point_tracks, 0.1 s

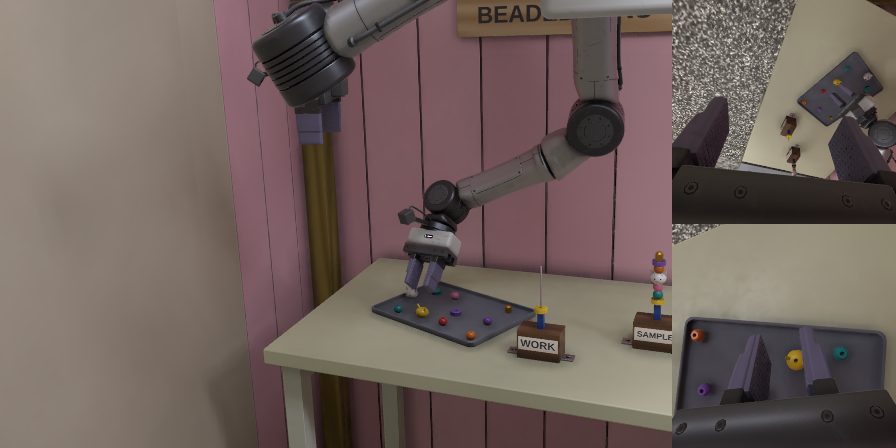R 166 113 1639, -33 90 -29, -81 -11 57, 30. L -26 -154 1389, 6 96 28, 28 -29 92, 94. Base. Camera 665, -6 -96 -28
0: (438.0, 225.8, 1.674)
1: (431.3, 283.1, 1.625)
2: (408.9, 279.2, 1.653)
10: (314.5, 56.2, 1.355)
11: (329.4, 123.5, 1.441)
12: (308.9, 136.5, 1.337)
base: (0.000, 0.000, 0.000)

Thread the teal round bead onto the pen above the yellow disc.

0: (419.7, 229.6, 1.704)
1: (411.7, 286.0, 1.656)
2: (390.2, 281.9, 1.685)
10: (314.5, 56.3, 1.355)
11: (329.5, 123.7, 1.441)
12: (309.0, 136.7, 1.337)
